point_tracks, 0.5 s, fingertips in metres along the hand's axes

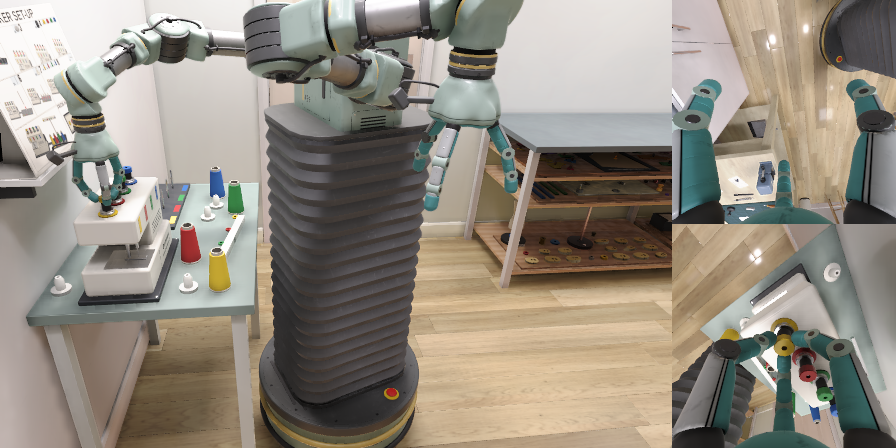R -508 -62 1046, -3 89 46, -56 -40 73, 21, tips 0 -18 147, 17 9 147, -16 10 147. L 169 -61 686, -3 89 46, -46 -42 78, 142, tips 0 82 147, 71 -41 147, -71 -41 147. Base. Camera 698, 3 -89 -46
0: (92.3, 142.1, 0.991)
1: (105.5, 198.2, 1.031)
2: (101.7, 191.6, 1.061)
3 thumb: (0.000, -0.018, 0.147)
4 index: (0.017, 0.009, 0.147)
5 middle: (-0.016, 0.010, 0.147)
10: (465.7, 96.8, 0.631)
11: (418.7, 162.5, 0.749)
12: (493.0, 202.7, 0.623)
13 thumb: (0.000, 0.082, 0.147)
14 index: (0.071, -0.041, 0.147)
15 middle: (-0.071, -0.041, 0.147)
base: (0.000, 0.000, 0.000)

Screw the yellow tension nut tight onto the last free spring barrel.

0: (92.8, 142.2, 0.992)
1: (115.5, 194.8, 1.049)
2: (91.8, 195.2, 1.043)
3 thumb: (0.000, -0.023, 0.146)
4 index: (0.020, 0.011, 0.146)
5 middle: (-0.019, 0.011, 0.146)
10: (465.6, 96.7, 0.631)
11: (418.7, 162.6, 0.749)
12: (493.0, 202.6, 0.623)
